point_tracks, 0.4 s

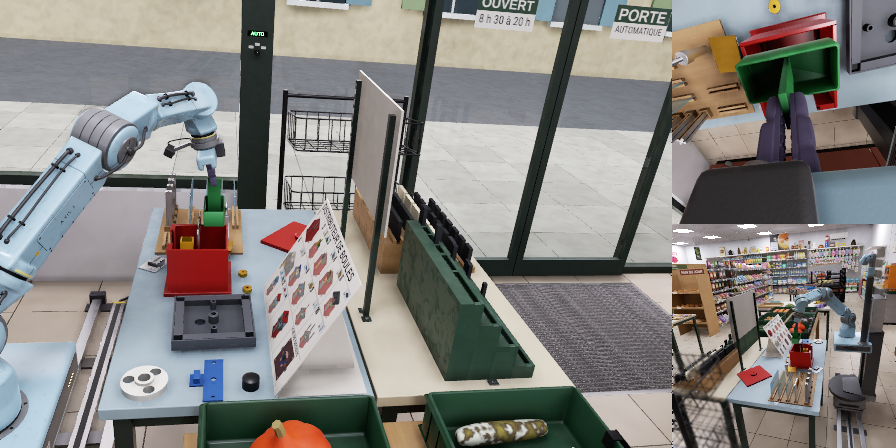R -306 -111 1461, 12 89 44, 17 42 -89, 5. Base. Camera 1625, 9 -90 -42
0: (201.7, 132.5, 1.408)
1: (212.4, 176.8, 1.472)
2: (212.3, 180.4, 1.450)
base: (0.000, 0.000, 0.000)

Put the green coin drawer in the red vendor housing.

0: (202.1, 158.8, 1.437)
1: (212.3, 201.6, 1.498)
2: (212.1, 204.7, 1.480)
